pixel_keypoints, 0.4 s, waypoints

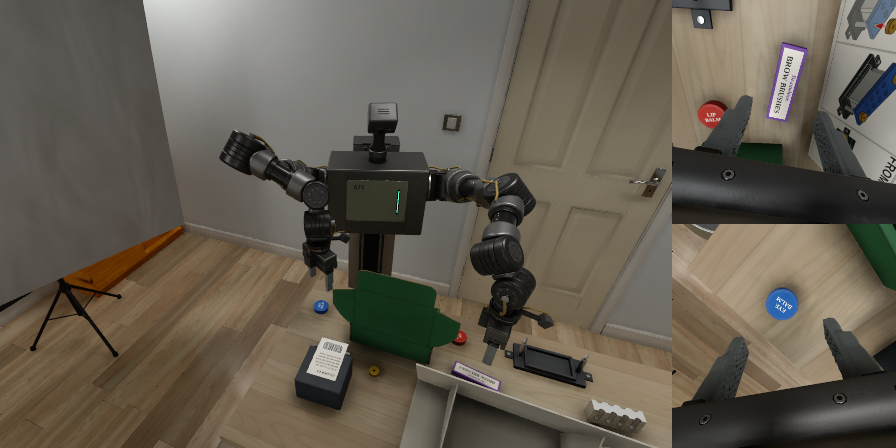R -47 171 1087, 2 83 55, 63 42 -65, 73. L 383 310 872, 1 84 55, -52 47 -71, 60. Base. Camera 871, -1 -84 -55

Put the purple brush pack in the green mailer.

R482563540475595537492618538 L668662518641718530648683527
